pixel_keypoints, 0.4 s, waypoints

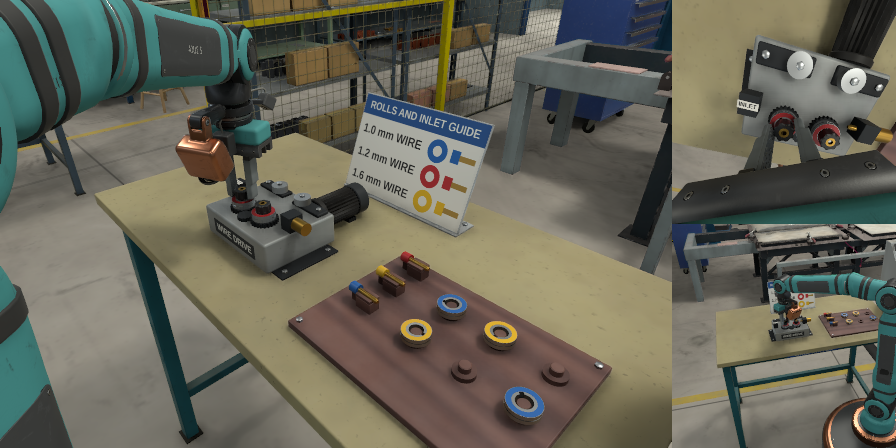R -163 -60 814, 2 86 51, 94 16 -31, 29. Camera 443, -2 -86 -51

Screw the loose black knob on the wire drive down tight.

R397347499406443500406451498
